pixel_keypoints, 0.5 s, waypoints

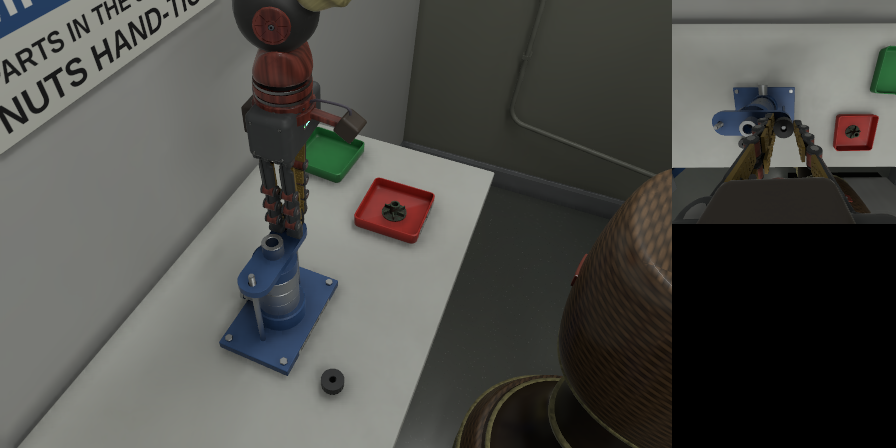R -58 -17 694, -1 68 74, 38 -68 63, 30. Camera 670, 0 -68 -73

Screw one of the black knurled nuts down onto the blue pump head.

R450373500439479523473482476
